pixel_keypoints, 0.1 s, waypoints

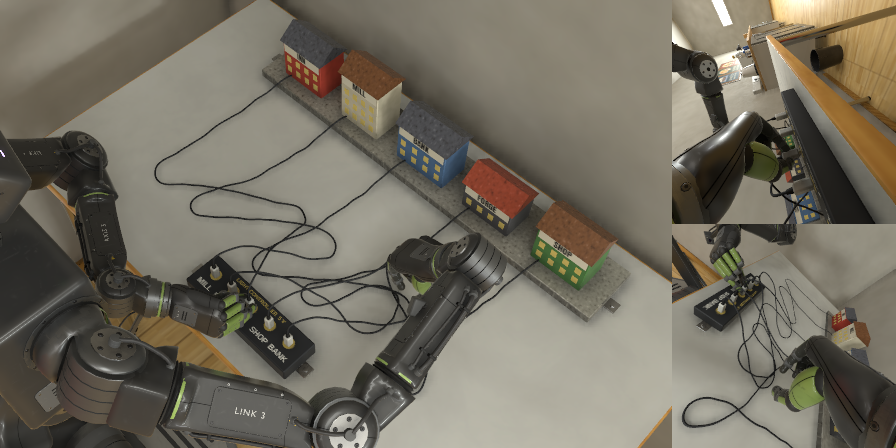R 121 110 1374, 4 56 83, -70 -58 42, 11, tips 14 28 124, 15 65 126, 6 43 74, -10 40 66, -22 39 59. L -156 138 1454, 71 -24 66, -65 -59 48, 0, tips 14 -36 124, 16 -57 126, 7 -45 63, -10 -43 56, -22 -41 51. Base. Camera 1337, -1 -56 -83

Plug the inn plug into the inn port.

R575541500580608500564588501t500500500i500500500m500500500r500500500l500500499 L353654507407616507412624509t506474489i505527487m500500500r500500500l501500501 B500499500
